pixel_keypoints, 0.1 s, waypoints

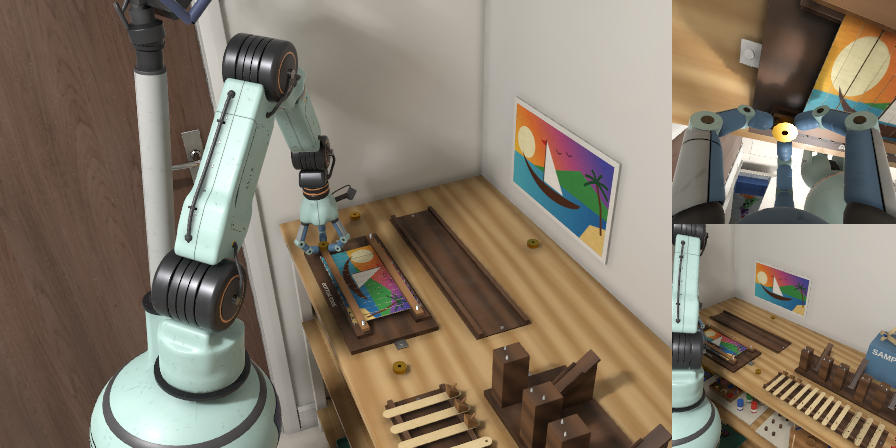R -28 58 1553, 10 84 54, 5 53 -84, 27, tips 0 -22 132, 18 11 132, -18 11 132. Base. Camera 1691, -10 -84 -54

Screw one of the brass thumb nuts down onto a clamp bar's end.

R481470500486526502487545498t500498500i501501499m498500500 B500500500
